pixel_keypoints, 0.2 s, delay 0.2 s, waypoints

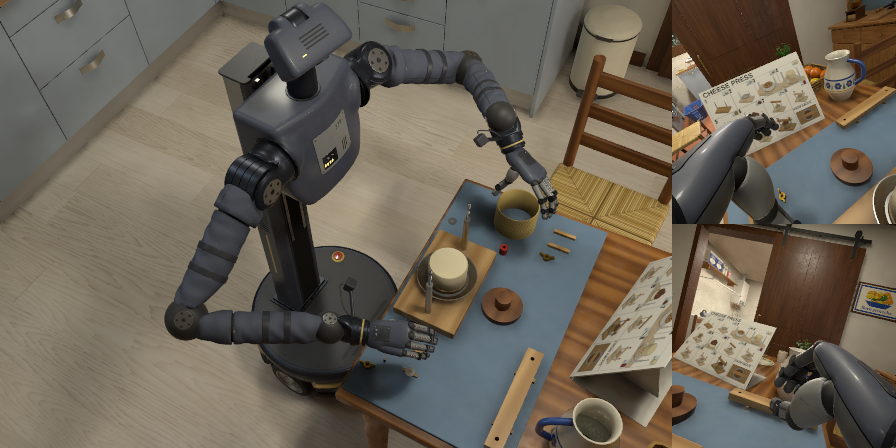R 204 252 1490, 80 25 54, 58 -11 -81, 13, tips 15 33 124, 22 61 125, 4 61 125, -12 62 122, -28 64 109. L 449 -45 1621, -3 85 53, -69 -40 60, 96, tips 15 25 115, 21 -119 116, 4 -119 117, -13 -120 113, -27 -112 97. Base. Camera 2295, -8 -60 -79

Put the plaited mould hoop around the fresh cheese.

R549652500t500500500i500500500m500499500l500499500 L697401534670439543699478543t500500500l499497497 B500500500
